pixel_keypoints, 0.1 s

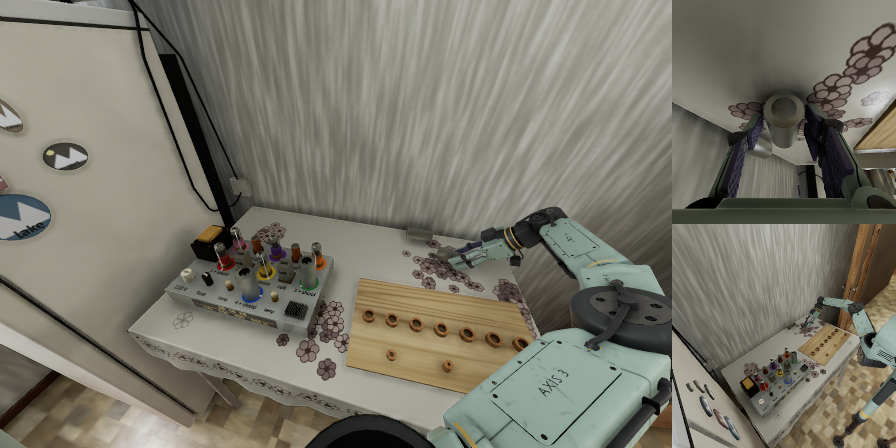R 401 108 731, -53 43 73, -51 53 -68, 53. Base. Head 20 38. Camera 566, 0 -79 -62

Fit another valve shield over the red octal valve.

R659528500622540490620555510 B500500500
